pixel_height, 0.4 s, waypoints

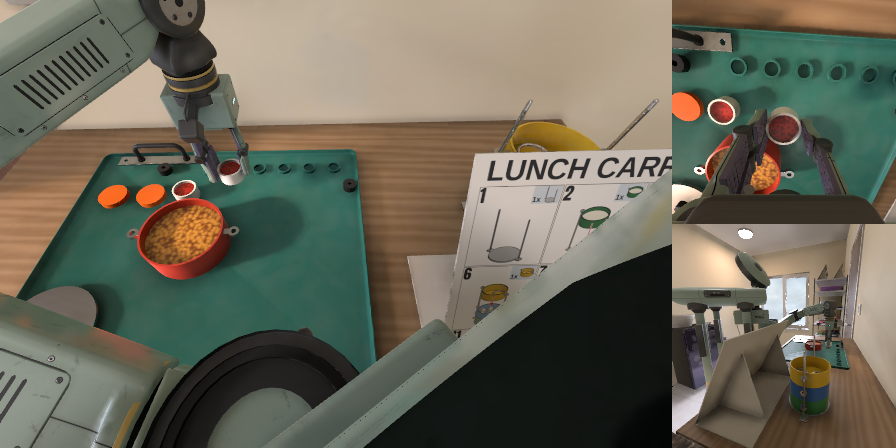R -187 355 375, 0 100 1, 100 0 8, 42. Base. Head -33 55. Camera 438, 0 82 58, 100 0 0

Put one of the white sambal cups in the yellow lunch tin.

R308139125500494500498 B500500500
